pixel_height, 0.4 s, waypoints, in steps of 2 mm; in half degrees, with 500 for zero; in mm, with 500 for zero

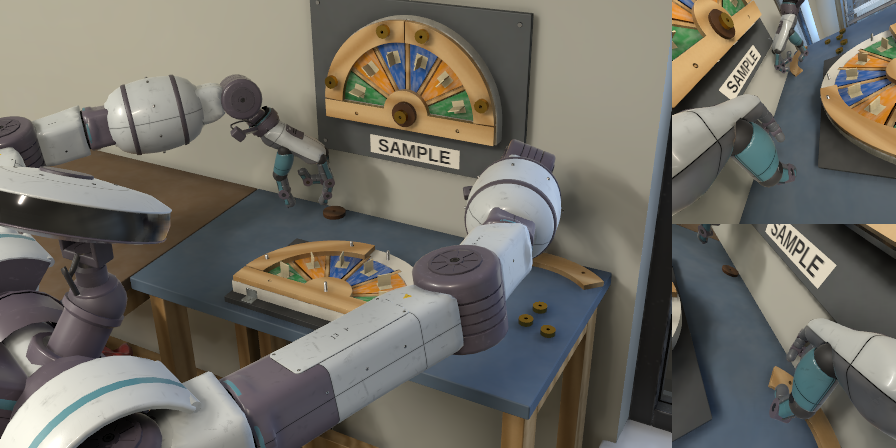R 256 879 1506, -1 100 3, -13 -3 99, 29, tips 24 24 133, 25 92 135, 9 55 93. L -100 827 1637, 2 100 1, -100 2 -1, 29, tips 21 -24 153, 22 -91 154, 9 -55 92. Camera 1755, -2 48 88, 100 5 0

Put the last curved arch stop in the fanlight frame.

R488260418501501499499t500499500i500499500m500500500 L306197464500500500501t500500500i500500500m500500500
